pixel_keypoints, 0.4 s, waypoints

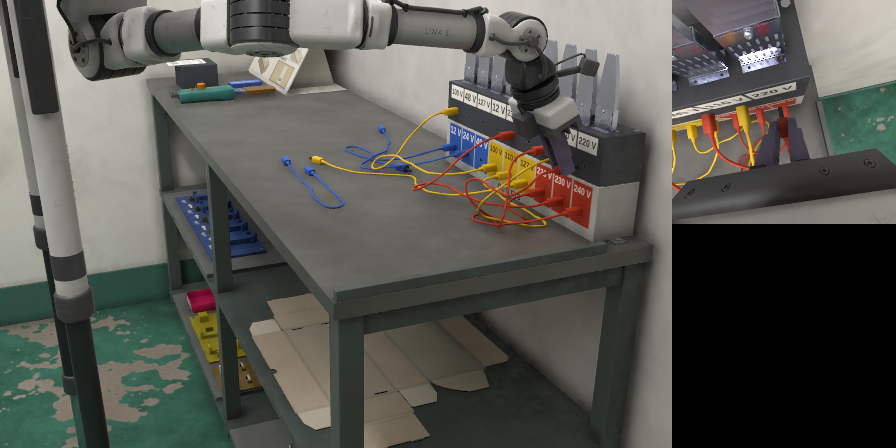R 352 -92 1240, 42 78 47, 35 34 -87, 13. Base. Camera 489, -1 -93 -36

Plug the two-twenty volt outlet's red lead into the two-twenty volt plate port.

R705313502723407498731413507
